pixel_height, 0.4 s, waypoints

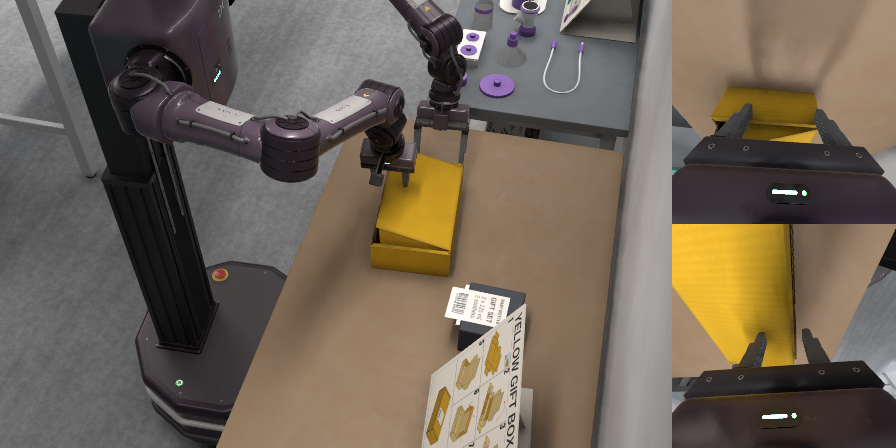R 43 1329 1314, 5 97 25, -98 0 21, 51. L 156 1379 1433, -8 93 -37, 98 0 -21, 90. Base. Camera 1456, -4 74 67, 100 6 0

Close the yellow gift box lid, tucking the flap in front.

R388177130500500500499 L438155077 B500500500
